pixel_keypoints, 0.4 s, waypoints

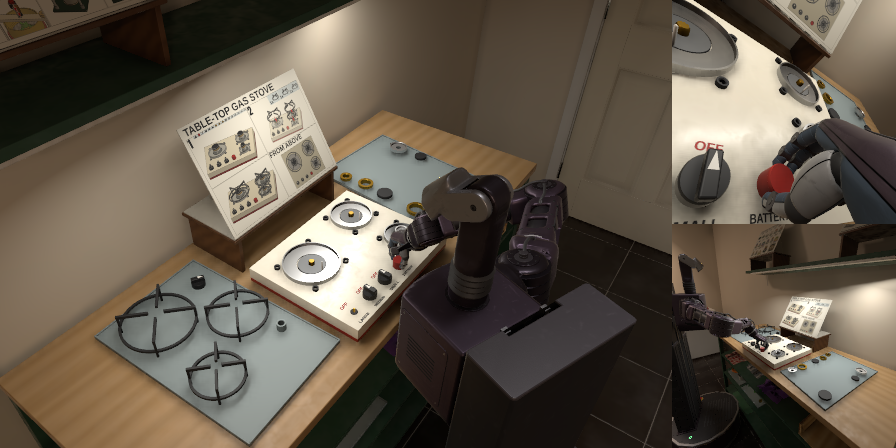R 159 93 1465, 0 77 64, -36 -60 72, 23, tips 12 22 104, 20 57 105, 4 57 105, -8 36 47, -18 35 43. Base. Camera 1873, 0 -77 -64

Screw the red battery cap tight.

R565499500569560501554546499t500496500i500503500m500503500r500499501l500500500 B500500500
